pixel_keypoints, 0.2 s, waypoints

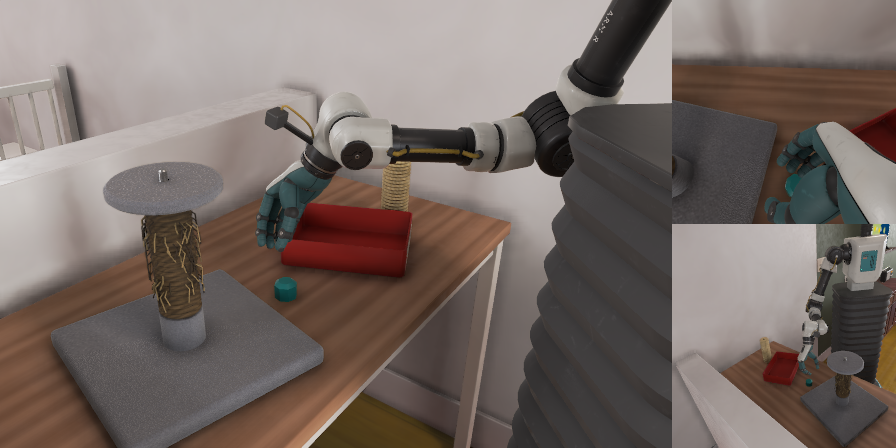R -100 27 891, -24 97 -5, -54 -9 84, 37, tips 15 21 124, 21 73 125, 4 73 125, -12 74 122, -27 76 109. Base. Camera 536, 1 -90 -44

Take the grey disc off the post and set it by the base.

R457408502441514482427512490t500500500i500500500m500499500r500501500l500500500 B500500500
